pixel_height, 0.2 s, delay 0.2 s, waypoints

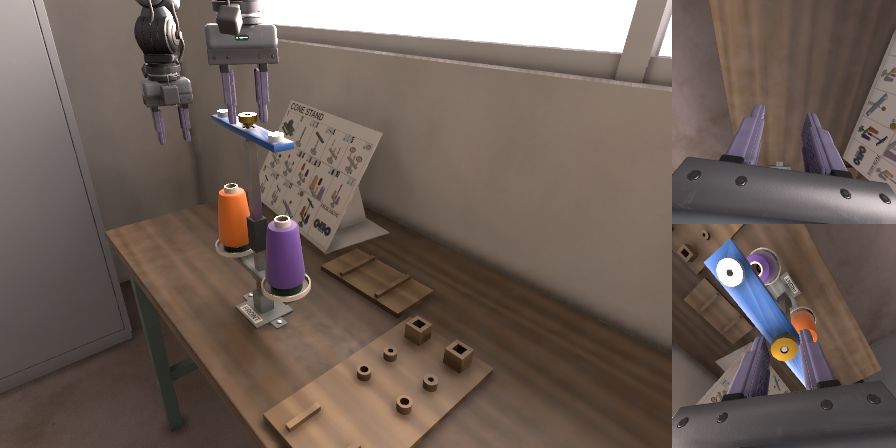R -132 155 659, 0 100 0, -97 0 -24, 35. L -359 275 952, 0 100 0, 87 0 50, 42. Base. Camera 528, 0 46 89, 100 -1 0

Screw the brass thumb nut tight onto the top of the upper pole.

R246113374500391500500 L173136252500500500500 B500500500
